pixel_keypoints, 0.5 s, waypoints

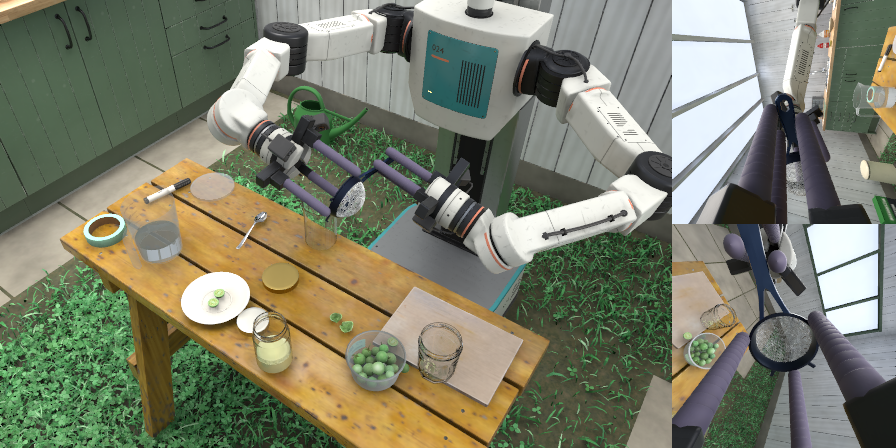R 9 -50 964, 78 58 -26, 43 -78 -44, 78. L 85 -107 1005, -78 -57 26, -10 52 85, 26. Camera 1725, -1 -74 -68

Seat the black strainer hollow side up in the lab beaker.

R452396502493485500517420502 L603464499543428515551385484
